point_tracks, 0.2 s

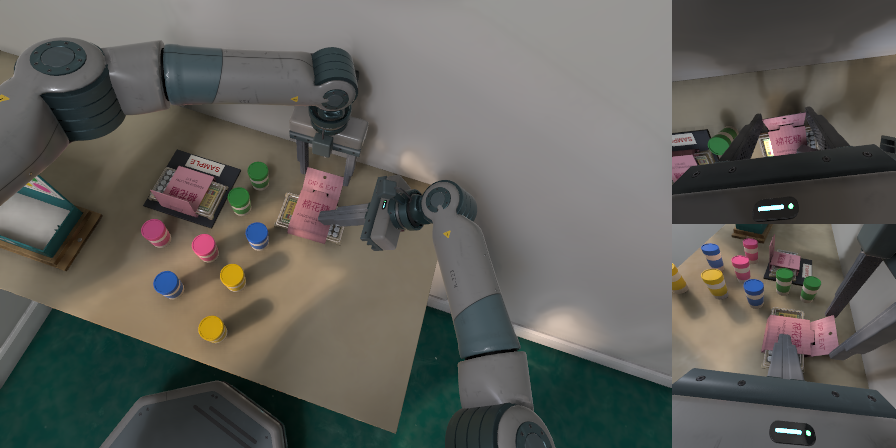R -18 -12 809, -76 6 64, 28 -87 41, 0. L -21 -106 834, -6 41 91, 96 28 -7, 80. Base. Camera 1566, 6 -42 -91
0: (375.5, 212.4, 0.732)
1: (324.2, 221.3, 0.805)
2: (327.2, 212.6, 0.813)
10: (327.1, 136.0, 0.725)
11: (348.0, 178.2, 0.831)
12: (301.7, 164.9, 0.838)
base: (0.000, 0.000, 0.000)

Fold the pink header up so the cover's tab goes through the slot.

0: (374.6, 214.5, 0.734)
1: (323.7, 223.5, 0.807)
2: (326.7, 214.7, 0.816)
10: (325.5, 136.6, 0.709)
11: (346.3, 179.5, 0.815)
12: (300.5, 166.6, 0.821)
